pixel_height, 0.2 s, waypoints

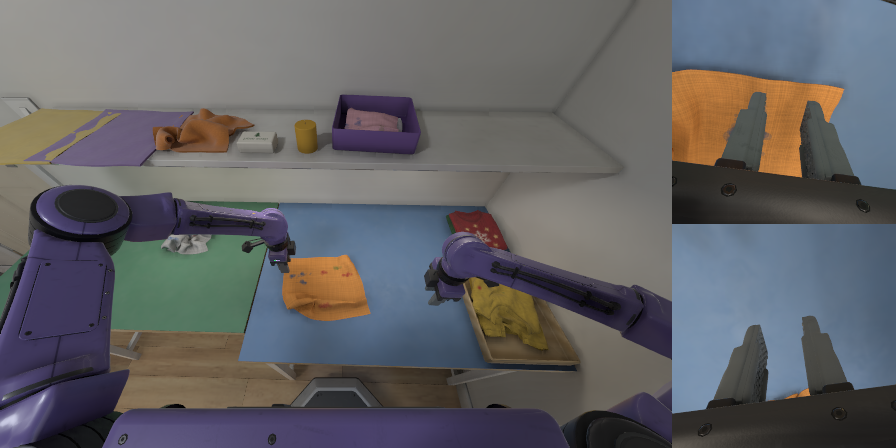R 269 603 249, 0 100 0, -5 0 -100, 31. L -170 667 381, 1 100 -1, -4 1 100, 31. Base. Head 0 50. Camera 715, 0 77 64, 100 0 0

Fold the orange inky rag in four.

R432294112 L287260026501500500500 B500500500
